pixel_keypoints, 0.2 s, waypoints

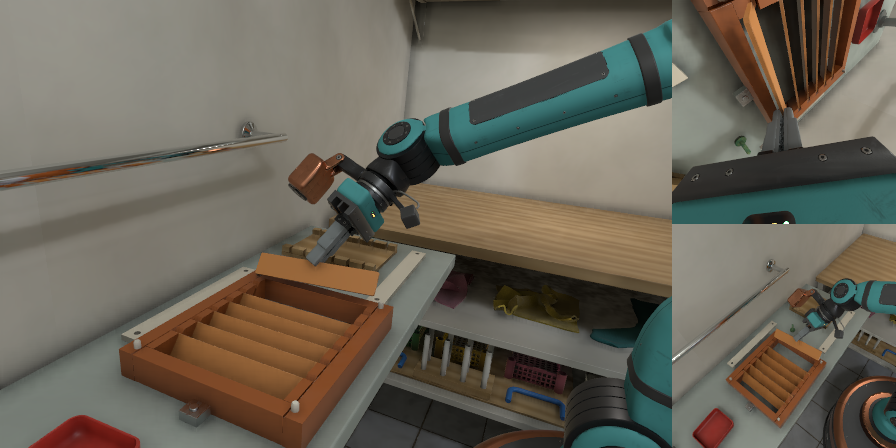R -29 52 690, -66 75 -11, -31 -39 -87, 2. Camera 345, 6 -95 -30

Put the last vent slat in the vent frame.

R529467498482555495478550500
